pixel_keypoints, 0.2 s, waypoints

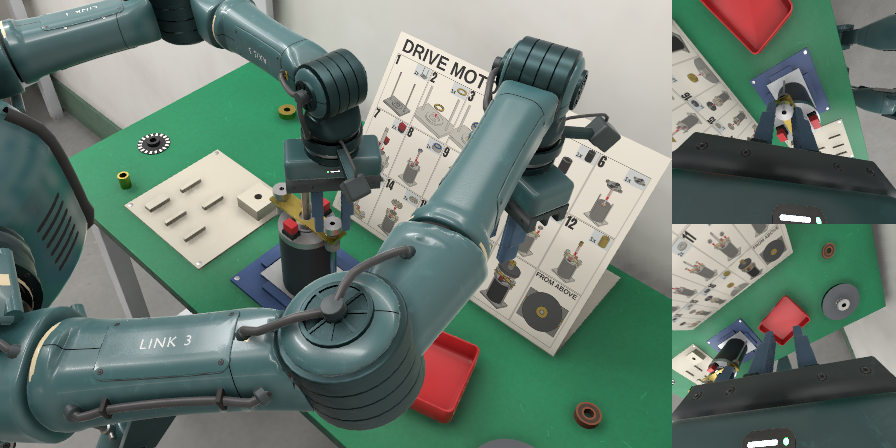R 178 17 729, -1 69 72, 45 65 -62, 26. L -5 -5 852, 0 68 73, -100 6 -6, 23. Base. Camera 1587, 0 -69 -73

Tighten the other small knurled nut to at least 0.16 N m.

R682397501 L495387499489491503503498494 B500500500
